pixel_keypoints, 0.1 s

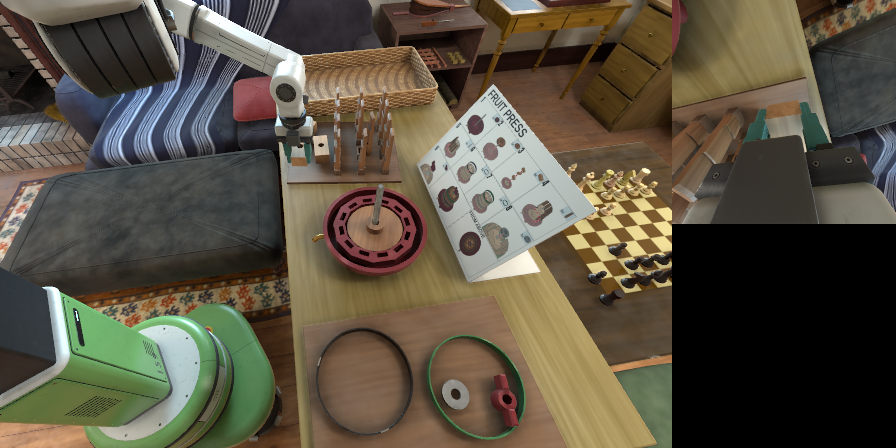R -108 -195 883, 2 57 82, -100 -3 4, 45. Base. Camera 705, -1 -57 -82

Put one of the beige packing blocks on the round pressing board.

R465342438480397446460398445 B500500500
